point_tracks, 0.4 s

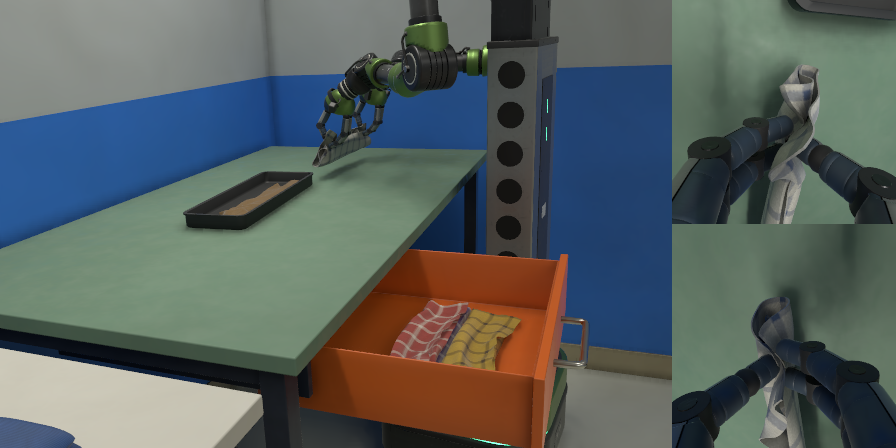R 94 -296 2061, -20 91 37, 83 36 -43, 0, tips 0 -12 145, 12 3 147, -12 5 146. L -12 -232 1865, -20 91 36, -91 -31 28, 0, tips 0 12 144, 12 -2 146, -12 -3 146. Base. Camera 1204, -5 -96 -28
0: (372.9, 92.1, 2.016)
1: (361.9, 128.4, 2.065)
2: (367.3, 130.3, 2.056)
3: (0.000, -0.012, 0.145)
4: (0.012, 0.003, 0.147)
5: (-0.012, 0.005, 0.146)
10: (339.5, 100.7, 1.822)
11: (327.8, 140.8, 1.868)
12: (334.1, 142.7, 1.862)
13: (0.000, 0.012, 0.144)
14: (0.012, -0.002, 0.146)
15: (-0.012, -0.003, 0.146)
base: (0.000, 0.000, 0.000)

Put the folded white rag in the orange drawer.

0: (373.7, 91.6, 2.012)
1: (362.6, 128.0, 2.061)
2: (367.9, 129.8, 2.053)
3: (0.000, 0.003, 0.138)
4: (0.012, -0.011, 0.141)
5: (-0.012, -0.006, 0.141)
10: (340.3, 100.4, 1.817)
11: (328.4, 140.5, 1.864)
12: (334.8, 142.5, 1.858)
13: (0.000, -0.002, 0.138)
14: (0.012, 0.010, 0.140)
15: (-0.012, 0.008, 0.140)
base: (-0.081, 0.044, 0.016)
